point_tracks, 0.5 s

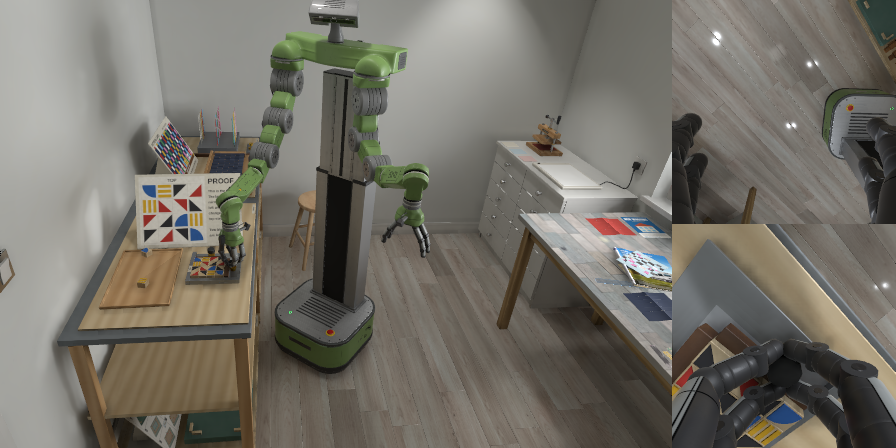R -395 144 1775, -6 86 50, 80 34 -49, 0, tips 19 -7 146, 18 7 146, -18 8 145, -18 -6 145. L 239 70 1598, -5 86 50, -83 -32 45, 126, tips 18 74 147, 18 -74 147, -18 -74 147, -18 74 147. Base. Camera 1094, 5 -86 -50
0: (230.0, 233.8, 1.714)
1: (229.7, 259.6, 1.779)
2: (233.3, 261.6, 1.770)
3: (0.019, -0.007, 0.146)
4: (0.018, 0.007, 0.146)
5: (-0.018, 0.008, 0.145)
6: (-0.018, -0.006, 0.145)
10: (409.3, 212.8, 1.537)
11: (385.8, 236.3, 1.631)
12: (424.1, 250.6, 1.565)
13: (0.018, 0.074, 0.147)
14: (0.018, -0.074, 0.147)
15: (-0.018, -0.074, 0.147)
16: (-0.018, 0.074, 0.147)
base: (0.000, 0.000, 0.000)

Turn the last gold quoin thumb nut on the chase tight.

0: (229.9, 233.8, 1.715)
1: (230.0, 259.5, 1.780)
2: (233.3, 261.6, 1.770)
3: (0.019, 0.000, 0.143)
4: (0.018, -0.004, 0.141)
5: (-0.018, 0.000, 0.142)
6: (-0.018, 0.002, 0.142)
10: (409.3, 212.8, 1.537)
11: (385.9, 236.3, 1.631)
12: (424.2, 250.6, 1.565)
